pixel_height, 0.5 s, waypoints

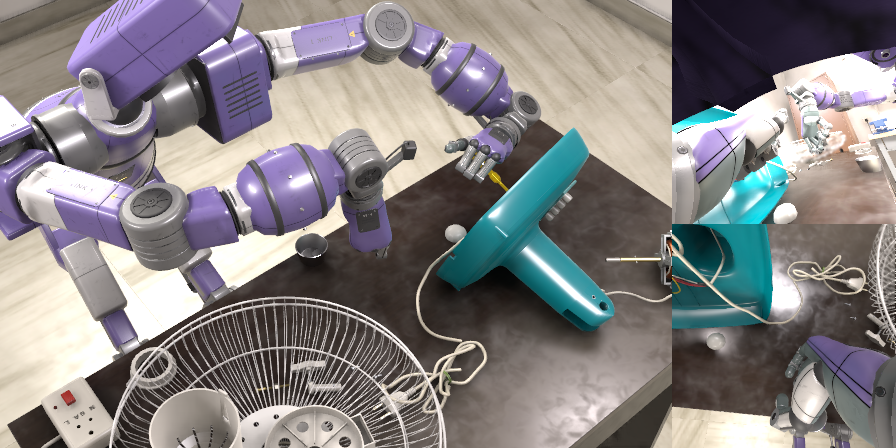R 25 1055 985, -9 69 72, 21 71 -67, 16, tips 17 25 106, 17 68 107, 6 44 74, -10 40 66. L 171 1066 1077, -59 50 -63, 5 81 59, 0, tips 54 -100 78, 23 -46 56, 5 -44 52, -12 -42 47. Camera 1143, -2 73 68, 100 3 0

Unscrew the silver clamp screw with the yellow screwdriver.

R369222089500500500499t500500499i500500500m500500500r500500500 L450184070513512487500t501500500i500498499m500496501r499498498
